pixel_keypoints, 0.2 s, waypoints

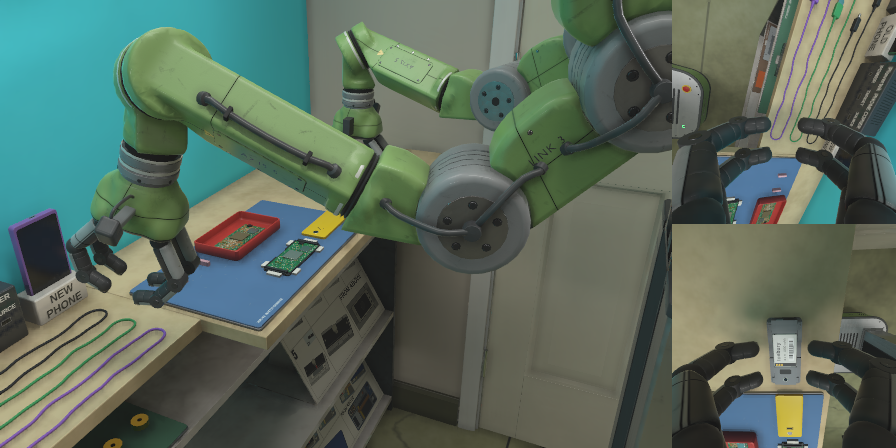R 41 -91 1188, -1 90 44, 90 20 -39, 47, tips 19 -32 130, 18 31 131, -18 31 131, -18 -31 131. L -233 73 667, -30 83 47, -94 -33 -1, 25, tips 18 21 131, 18 -21 131, -18 -20 131, -18 21 131. Camera 1325, -2 -90 -43

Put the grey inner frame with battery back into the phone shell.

R520353507506437505534443507t500500500i500500500m500500500r500500500 L309460499i500500500m500500500r500500500
